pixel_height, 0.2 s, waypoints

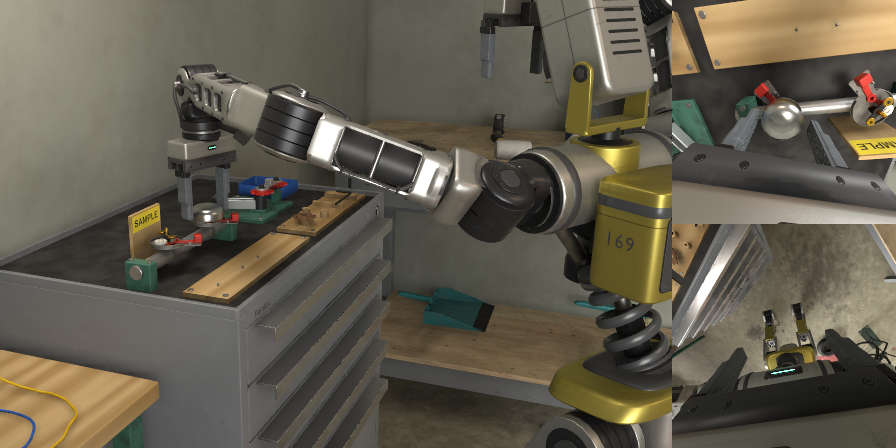R 308 154 1412, 0 100 0, 82 0 57, 110. L -220 379 1309, 1 100 0, -64 0 -77, 68. Base. Camera 453, 0 30 95, 100 -1 0

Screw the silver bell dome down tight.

R511068299 L205205076500480500500 B500500500
